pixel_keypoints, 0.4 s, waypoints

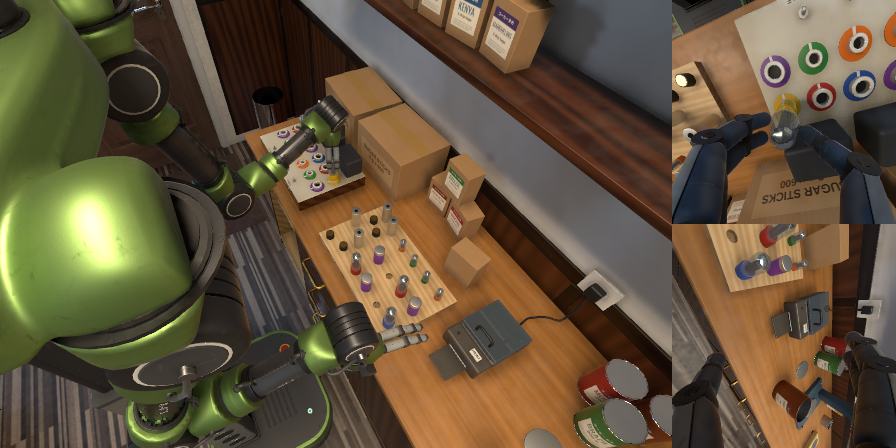R 122 269 777, 65 23 72, 67 -62 -41, 126, tips 0 -75 146, 12 74 147, -12 74 147. L -12 -208 1196, 3 64 77, -6 -77 64, 32, tips 0 25 144, 12 -23 146, -12 -24 146. Base. Camera 996, -2 -59 -81

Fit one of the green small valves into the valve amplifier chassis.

R522688500i500500500m500500500 L496354458498391467502409463t500503501i500496500m500497501 B500500500
